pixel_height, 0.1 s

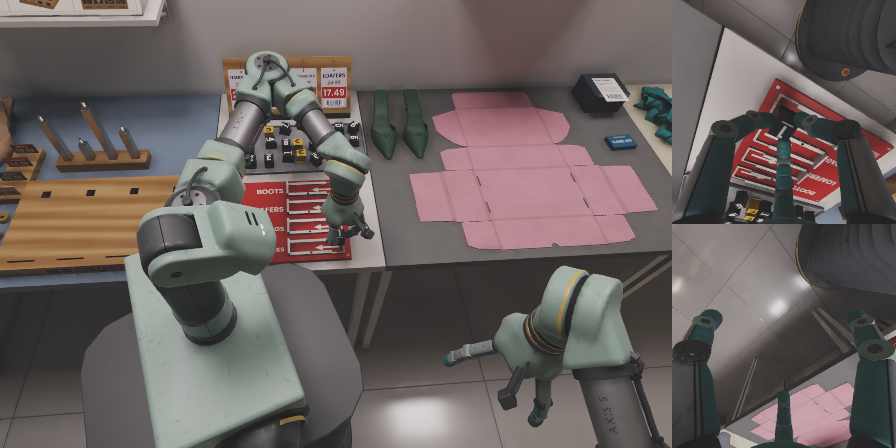R 287 660 185, 0 100 0, -39 0 92, 142, tips 0 -82 147, 71 41 147, -71 41 147. L 40 842 545, -3 100 0, -42 -1 -91, 27, tips 0 21 147, 18 -10 146, -19 -11 146. Base. Camera 915, 3 83 56, 100 -4 0

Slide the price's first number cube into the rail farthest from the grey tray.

R501366255500500500500 L337236058501499498485t500495498i496502498m505504497 B500500500
